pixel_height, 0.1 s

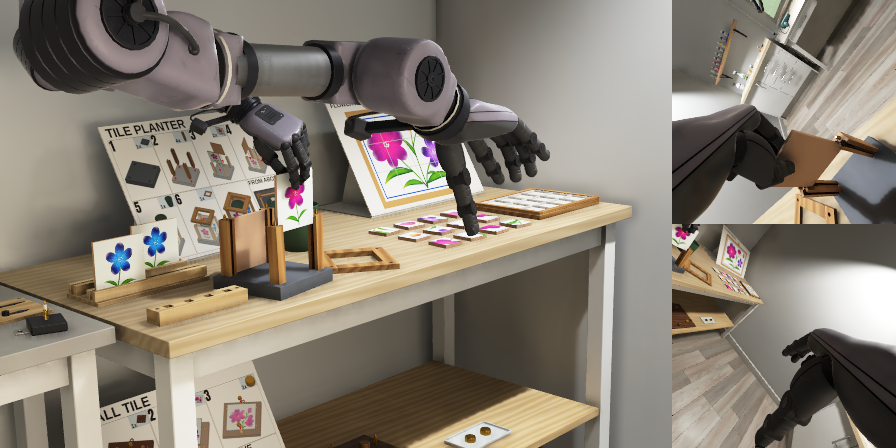R 167 221 1151, 35 92 18, 45 -33 83, 96, tips 15 -12 123, 26 105 124, 5 106 125, -16 106 122, -40 102 103. L -80 300 1768, 33 91 26, -73 7 68, 0, tips 15 -38 123, 21 -52 125, 5 -51 125, -12 -43 56, -28 -40 51. Base. Camera 494, -1 21 98, 100 3 0

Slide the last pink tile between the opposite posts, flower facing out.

R488197273t500500500i500500500m500500500r500500500l500500500 L293192172t504469485i498519491m500515492r500500500l500500500
